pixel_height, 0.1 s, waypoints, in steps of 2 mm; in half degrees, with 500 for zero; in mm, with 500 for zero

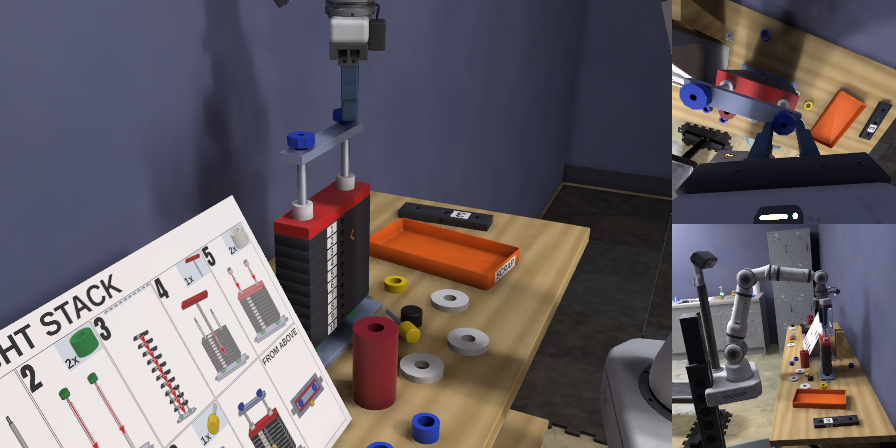R 18 237 963, 0 100 1, 6 -1 100, 32. Camera 1378, 0 39 92, 100 0 0

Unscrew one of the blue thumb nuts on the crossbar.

R349107570499417499468
